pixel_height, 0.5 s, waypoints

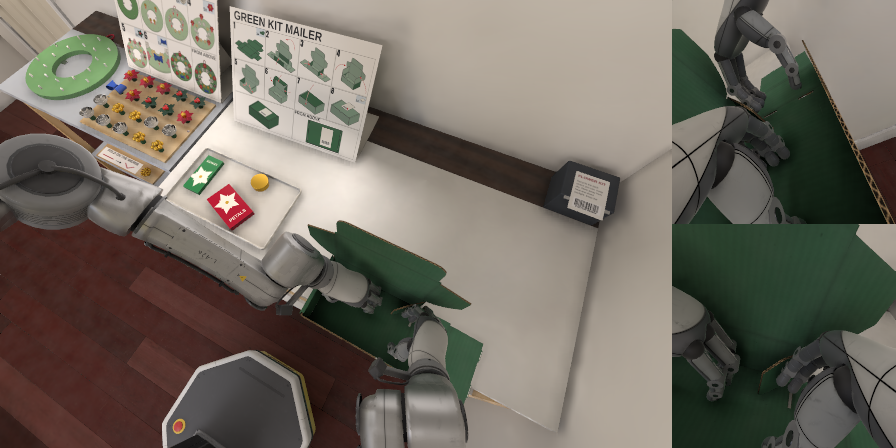R 107 679 56, -29 94 16, 61 5 79, 57, tips 13 14 134, 25 86 135, 7 88 136, -11 88 131. L 0 710 123, 1 100 0, -97 1 24, 66, tips 12 -9 134, 24 -92 135, 7 -92 135, -11 -92 131. Base. Camera 728, -4 91 41, 100 4 0

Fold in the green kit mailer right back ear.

R397326071500500500501t500499500i500501501m500500500 L348301010499500499485t501495500i500500500m500500500r500500500 B500500500
